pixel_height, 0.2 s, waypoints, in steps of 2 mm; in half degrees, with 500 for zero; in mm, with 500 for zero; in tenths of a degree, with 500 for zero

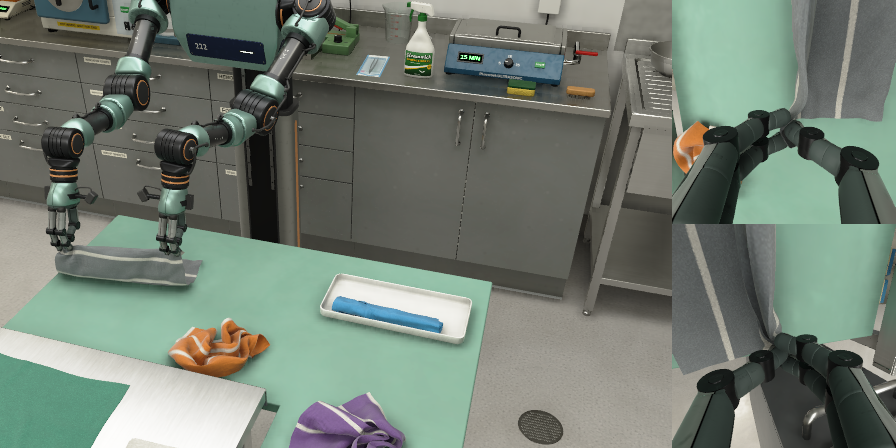R -615 943 1346, -5 93 -37, -21 -37 -90, 0, tips 0 -5 145, 12 0 145, -12 3 147. L -355 919 1295, -10 96 -25, 21 27 94, 0, tips 0 9 144, 12 -2 145, -12 -2 144. Base. Camera 1884, 1 55 84, 100 -1 0

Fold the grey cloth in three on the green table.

R067239471508500498500t500525484i500485490m500479488 L175244482507500498501t500479488i500518491m500514493 B500500500
